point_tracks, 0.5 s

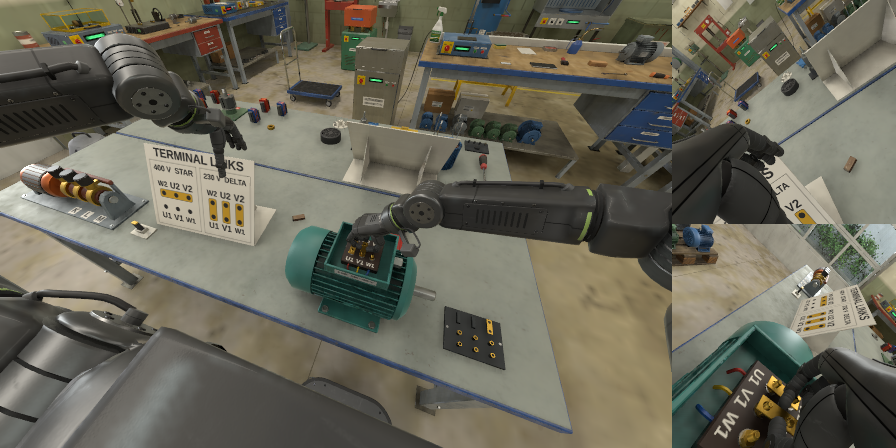R 66 60 546, 0 65 76, -93 -28 23, 4, tips 15 26 91, 16 48 92, 6 37 53, -8 36 47, -18 35 43. L -220 -139 475, 0 64 76, -12 76 -64, 81, tips 13 10 103, 18 -89 104, 3 -90 105, -11 -90 102, -24 -88 86. Base. Camera 678, 0 -64 -77
0: (367.9, 214.3, 0.455)
1: (366.8, 249.0, 0.544)
2: (357.5, 246.0, 0.549)
3: (0.015, 0.026, 0.091)
4: (0.016, 0.048, 0.092)
5: (0.006, 0.037, 0.053)
6: (-0.008, 0.036, 0.047)
7: (-0.018, 0.035, 0.043)
10: (206.7, 96.6, 0.383)
11: (220.8, 172.1, 0.443)
12: (240.8, 144.8, 0.507)
13: (0.013, 0.010, 0.103)
14: (0.018, -0.089, 0.104)
15: (0.003, -0.090, 0.105)
16: (-0.011, -0.090, 0.102)
17: (-0.024, -0.088, 0.086)
base: (0.000, 0.000, 0.000)

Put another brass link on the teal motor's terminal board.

0: (367.9, 215.6, 0.457)
1: (366.1, 249.7, 0.547)
2: (358.3, 247.2, 0.551)
3: (0.015, 0.030, 0.089)
4: (0.017, 0.044, 0.090)
6: (-0.009, 0.036, 0.047)
